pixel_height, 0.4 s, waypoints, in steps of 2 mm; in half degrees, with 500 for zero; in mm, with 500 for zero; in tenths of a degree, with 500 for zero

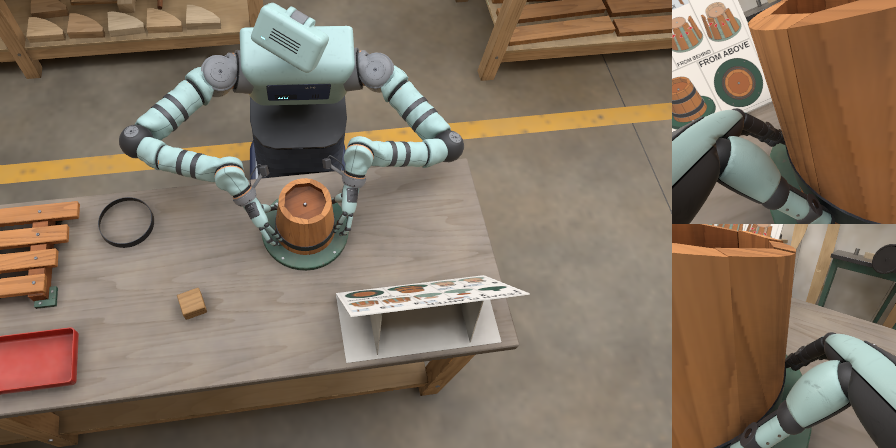R -96 1499 745, 55 83 8, 15 0 -99, 81, tips 21 -15 102, 16 82 106, 4 89 105. L 64 1502 776, -41 91 -8, -24 -2 97, 79, tips 18 8 104, 19 -77 108, 3 -89 105. Base. Camera 2381, 4 89 45, 100 -4 0

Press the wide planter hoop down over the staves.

R264225445503502507472t510530505i500496502m500500500 L342212445499499508474t506480502i501507501m500500500 B500500500
